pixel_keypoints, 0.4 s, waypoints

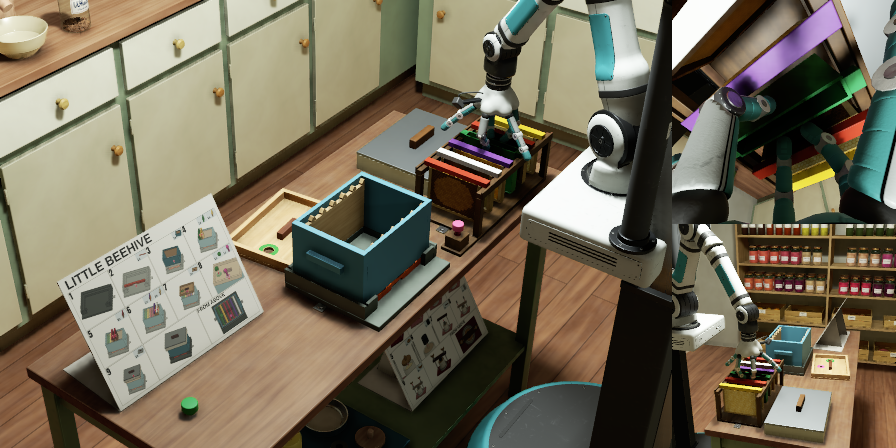R 375 -201 2599, 0 81 58, 60 -46 65, 38, tips 0 -27 147, 112 -37 129, 16 21 146, -16 22 147, -113 -37 129. Base. Camera 1488, 0 -81 -58

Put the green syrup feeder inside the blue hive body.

R659308500649380501659367499t500505500i500500500m497497500r503496500l500500500
